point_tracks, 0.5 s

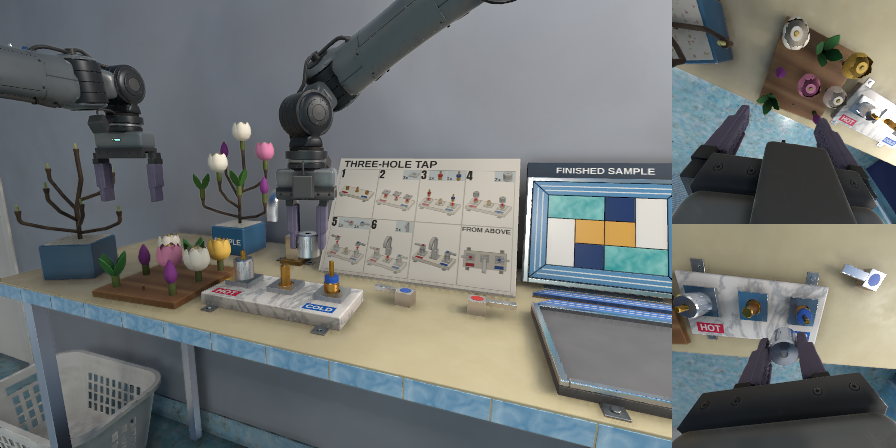R -48 29 597, 0 98 19, 100 2 -9, 37. L -411 -58 698, 0 98 20, 100 1 -9, 94. Base. Camera 275, 0 -98 -20
0: (306.0, 169.2, 0.574)
1: (291.2, 239.2, 0.600)
2: (323.7, 239.9, 0.595)
10: (123.8, 132.7, 0.675)
11: (158.0, 194.4, 0.693)
12: (104.6, 193.9, 0.703)
base: (0.000, 0.000, 0.000)

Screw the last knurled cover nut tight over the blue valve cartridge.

0: (327.8, 168.9, 0.583)
1: (317.0, 240.0, 0.594)
2: (339.1, 236.5, 0.619)
10: (123.8, 132.7, 0.675)
11: (158.0, 194.3, 0.693)
12: (104.6, 193.9, 0.703)
